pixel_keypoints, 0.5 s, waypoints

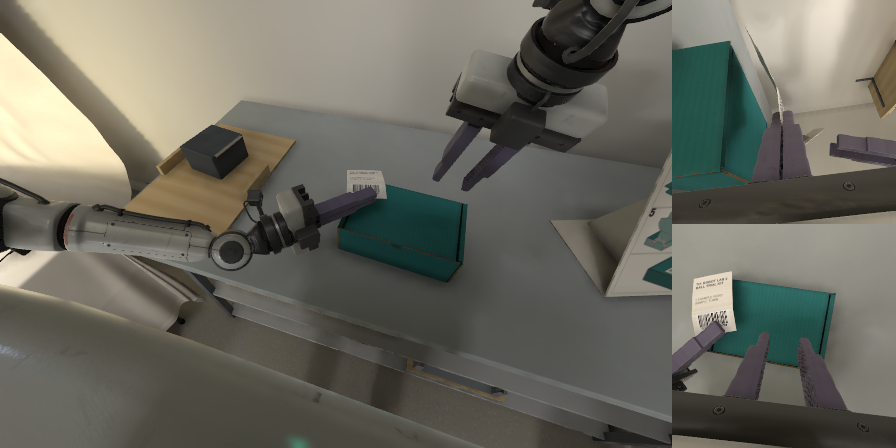R 182 -74 392, -5 36 93, 93 35 -9, 35. L 61 -54 488, 89 -37 28, 0 -61 -79, 0. Base. Head 17 52. Camera 485, 0 -62 -79

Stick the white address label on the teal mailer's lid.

R669340500600418500634436500 L512503473577484438575492430 B500500500 E499500
